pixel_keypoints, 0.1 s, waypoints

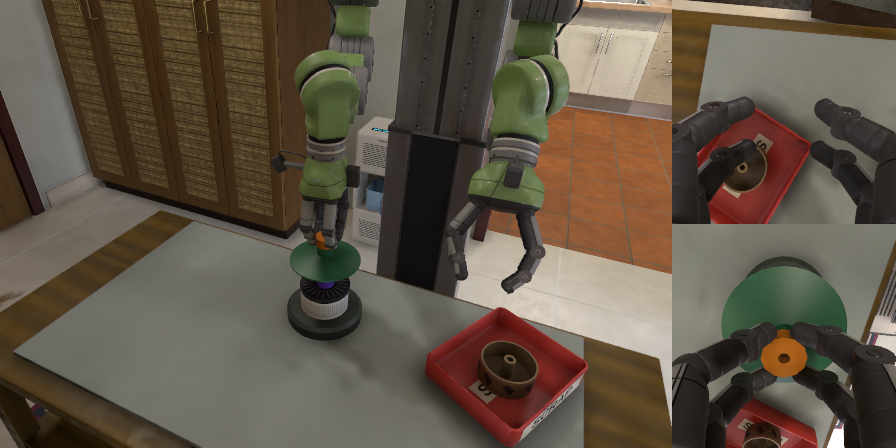R -18 21 770, -2 84 54, 28 -51 81, 9, tips 19 -12 145, 18 13 146, -18 14 146, -18 -14 145. L 197 68 599, -23 97 -1, -93 -22 29, 43, tips 18 30 147, 18 -29 147, -18 -30 146, -18 29 146. Base. Camera 1467, 2 -84 -54

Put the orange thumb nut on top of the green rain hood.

R489421499483518510494515488t500508497i500487495m500486494r500513495 L668444500621567501674586498t500500500i500500500m500500500r500501500 B499501500
